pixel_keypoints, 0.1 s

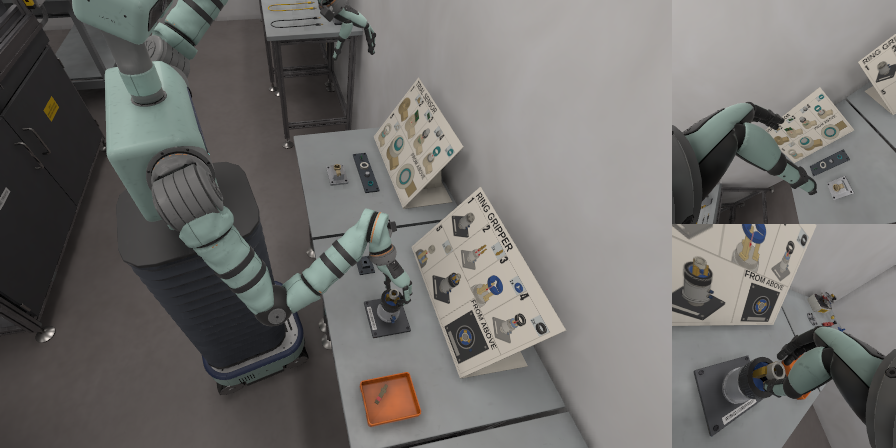R 151 174 902, -4 66 75, 65 58 -48, 34, tips 13 16 105, 18 62 105, 3 63 105. L 44 -424 873, -2 62 78, -92 29 -26, 81, tips 13 10 103, 18 -89 104, 3 -90 105. Base. Camera 960, 2 -63 -78

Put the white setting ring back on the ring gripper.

R566559496549587498566611494t500497500i500503500m500502500 L520163500498249500535239500 B500500500
